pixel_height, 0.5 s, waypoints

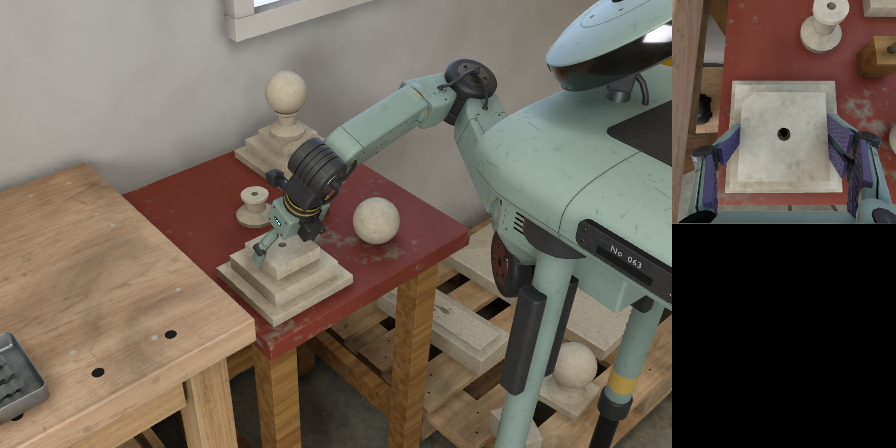R -97 814 1026, -28 90 34, 77 0 64, 96. Base. Camera 889, 0 60 80, 100 0 0

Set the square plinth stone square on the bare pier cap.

R282249069500500500481 B500500500
